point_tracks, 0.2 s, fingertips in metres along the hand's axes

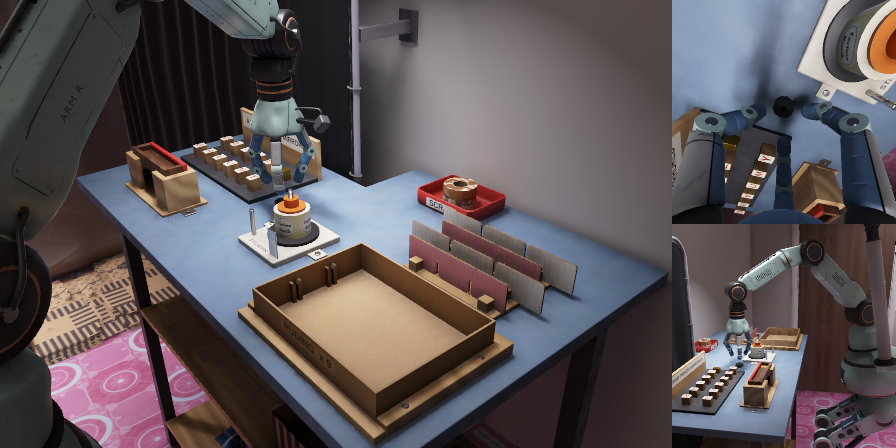R -96 -79 1053, 3 88 47, -87 25 -43, 46, tips 0 -31 147, 27 15 147, -27 15 147. Base. Camera 481, -3 -88 -47
0: (275.7, 112.7, 0.997)
1: (297.3, 174.3, 1.067)
2: (263.5, 182.5, 1.039)
3 thumb: (0.000, -0.031, 0.147)
4 index: (0.027, 0.015, 0.147)
5 middle: (-0.027, 0.015, 0.147)
base: (0.000, 0.000, 0.000)

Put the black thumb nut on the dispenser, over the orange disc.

0: (276.0, 120.2, 1.003)
1: (297.5, 180.4, 1.074)
2: (264.2, 189.3, 1.045)
4 index: (0.027, 0.016, 0.147)
5 middle: (-0.027, 0.016, 0.147)
